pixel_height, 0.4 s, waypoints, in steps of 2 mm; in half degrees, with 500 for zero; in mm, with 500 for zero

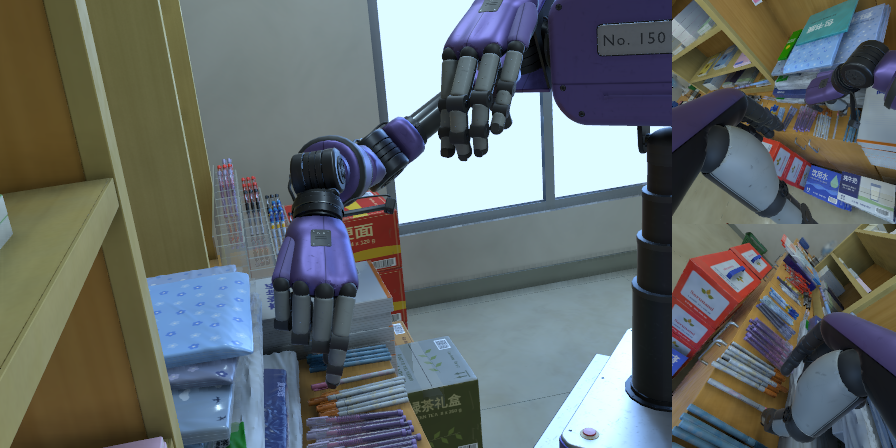R -79 594 1066, -15 97 -17, 7 -16 -98, 44, tips 27 34 218, 27 132 219, 11 76 130, -18 71 115, -38 68 104. L 215 271 1228, 0 100 0, 58 0 81, 168, tips 26 19 216, 37 -182 218, 7 -183 219, -22 -184 213, -49 -181 180. Camera 1451, -4 32 95, 99 12 0

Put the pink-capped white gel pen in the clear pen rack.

R324351430518499499502t500499500i500500500m500500500r499500501l500500500 L479129590500500500500
